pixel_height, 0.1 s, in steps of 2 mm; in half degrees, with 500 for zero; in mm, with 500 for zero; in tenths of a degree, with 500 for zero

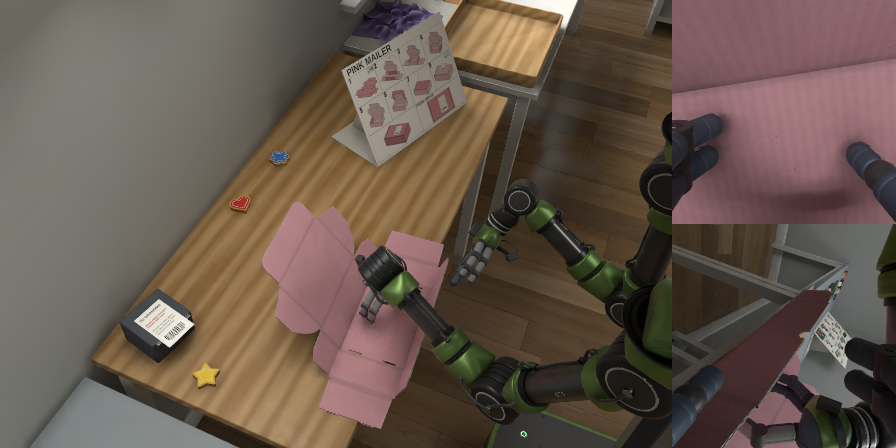R 299 1292 986, -58 36 -73, 11 -86 -50, 80, tips 0 -49 146, 12 48 147, -12 48 147. L 108 1356 961, -13 99 7, 56 2 83, 82, tips 0 50 145, 12 -48 147, -12 -51 146. Base. Camera 2156, 0 75 67, 100 0 0

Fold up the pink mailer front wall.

R460277432500499500501t500500500i500500500m500500500 L379303395502500498484t500497500i500500500m500516501
